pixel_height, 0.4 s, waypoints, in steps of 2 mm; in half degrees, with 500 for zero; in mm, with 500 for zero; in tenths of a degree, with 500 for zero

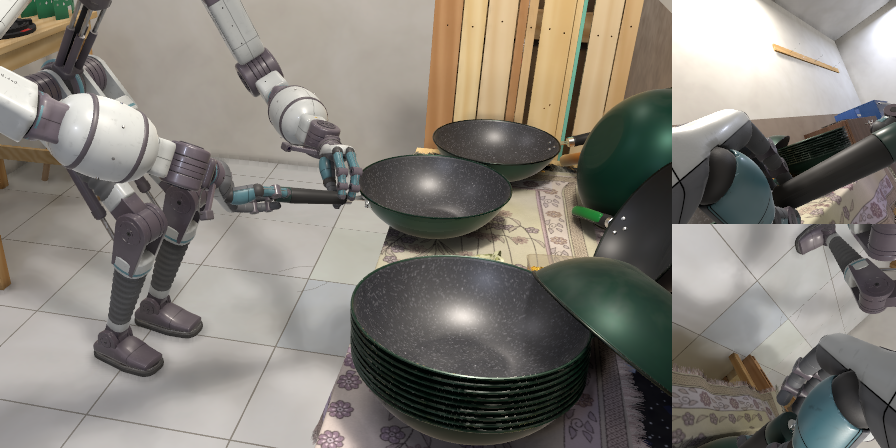R -118 676 1429, 92 18 34, -37 64 67, 44, tips 21 26 153, 30 90 155, 5 90 154. L 22 695 1481, 10 61 -79, -39 75 53, 23, tips 22 -37 153, 29 -80 155, 6 -81 154. Base. Camera 1347, 1 46 89, 100 -2 0

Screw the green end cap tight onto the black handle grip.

R275197335475495492499t500500500i500501500 L340195326500500500485t504479493i500514496m500505498 B500500500
